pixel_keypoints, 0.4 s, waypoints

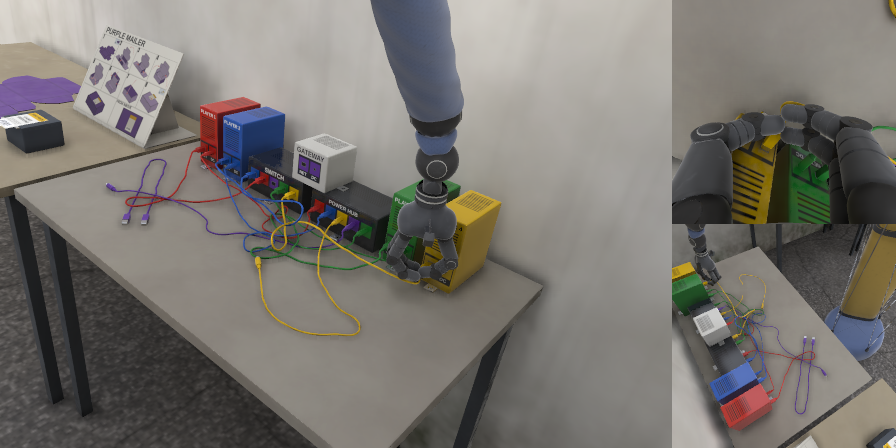R 168 105 1122, -5 83 55, -98 -13 12, 0, tips 0 -11 159, 15 6 161, -15 7 160. Base. Camera 673, 11 -86 -50

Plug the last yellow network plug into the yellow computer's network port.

R588504499586575502576573502t500503498i500497498m500496498 B500500500
